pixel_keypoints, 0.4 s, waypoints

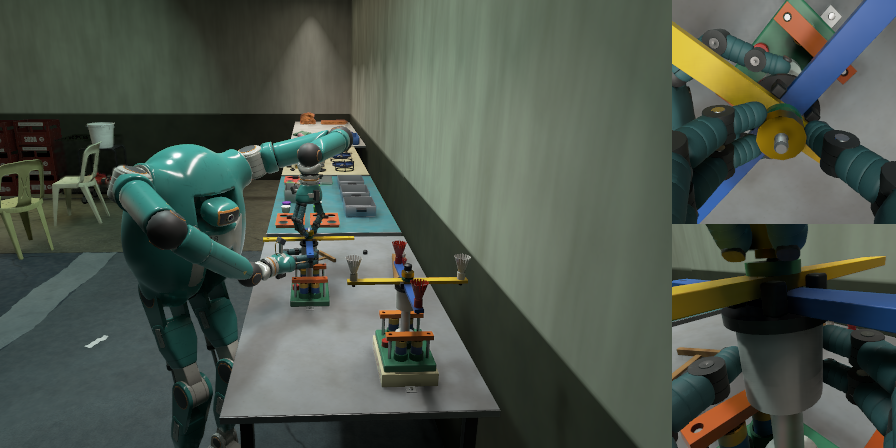R -87 92 1627, 67 -21 71, 74 20 -64, 42, tips 0 -32 145, 12 28 147, -12 28 146. L -84 19 1615, -2 96 27, 75 -16 64, 23, tips 0 20 146, 12 -18 147, -12 -20 148. Base. Camera 1506, 1 -96 -29

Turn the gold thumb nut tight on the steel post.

R443557500467540497476545503t500514496i500489497m500491498 L474451499477508489469507509t500487496i500507497m500510496
